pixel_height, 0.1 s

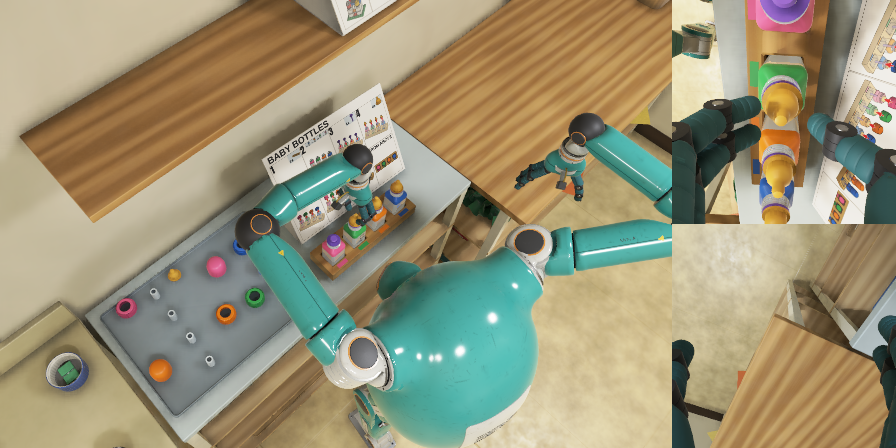R 554 1171 771, 0 100 1, -95 0 30, 126, tips 0 -75 146, 12 74 147, -12 74 147. L 72 1281 763, 2 100 -1, -68 2 73, 33, tips 0 26 146, 12 -24 146, -12 -24 147. Base. Camera 1453, 1 87 49, 100 -2 0

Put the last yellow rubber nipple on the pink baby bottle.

R548188281 L349207200500495500503t500500500i500498501m500498500 B500500500
